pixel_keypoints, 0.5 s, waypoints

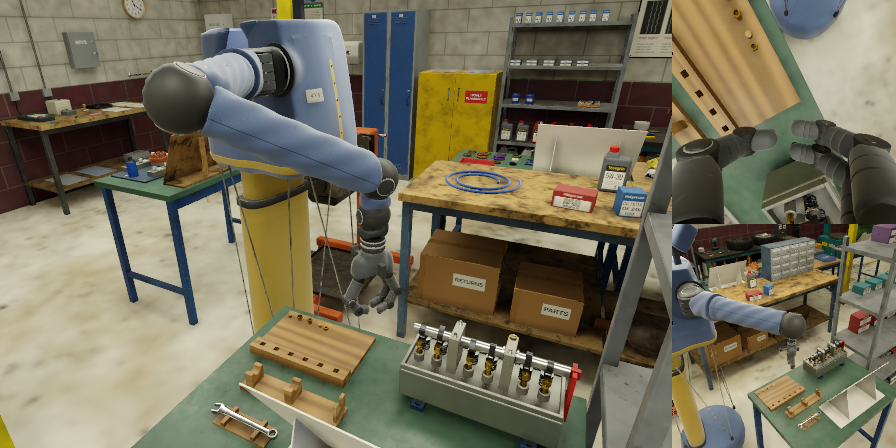R 89 220 1095, 1 92 40, 87 -20 44, 14, tips 0 -19 158, 15 18 160, -15 17 160. Camera 763, -2 -91 -41

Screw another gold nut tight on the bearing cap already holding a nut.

R493580586490641575496629590i500500500m500500500
